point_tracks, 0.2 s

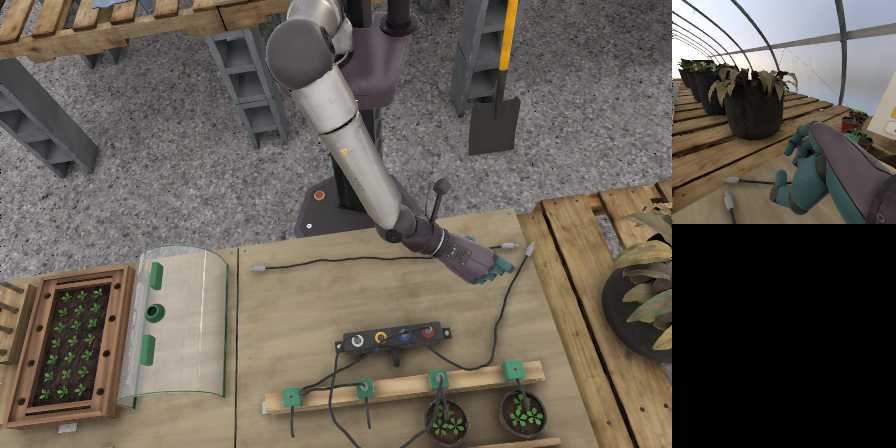R 329 69 882, 70 15 69, 57 47 -68, 12, tips 18 28 106, 18 67 108, 6 43 74, -10 40 66, -22 39 59. Base. Camera 958, -11 -48 -87
0: (466.8, 251.0, 0.799)
1: (489.3, 252.9, 0.893)
2: (502.3, 261.1, 0.871)
3: (0.018, 0.028, 0.106)
4: (0.018, 0.067, 0.108)
5: (0.006, 0.043, 0.074)
6: (-0.010, 0.040, 0.066)
7: (-0.022, 0.039, 0.059)
base: (0.000, 0.000, 0.000)

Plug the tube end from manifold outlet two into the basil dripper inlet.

0: (496.5, 243.1, 0.810)
1: (502.9, 247.2, 0.917)
2: (517.6, 253.8, 0.899)
3: (0.018, 0.027, 0.106)
5: (0.006, 0.044, 0.074)
7: (-0.021, 0.039, 0.059)
